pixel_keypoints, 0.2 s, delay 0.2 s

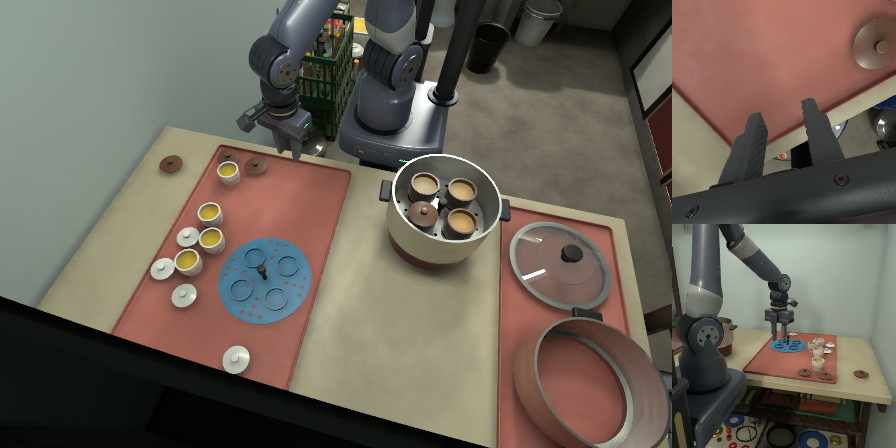R -108 -167 803, 0 51 86, -86 -45 26, 32. Base. Camera 738, 1 -52 -86

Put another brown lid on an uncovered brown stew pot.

R415326574433391565415377564 B500500500
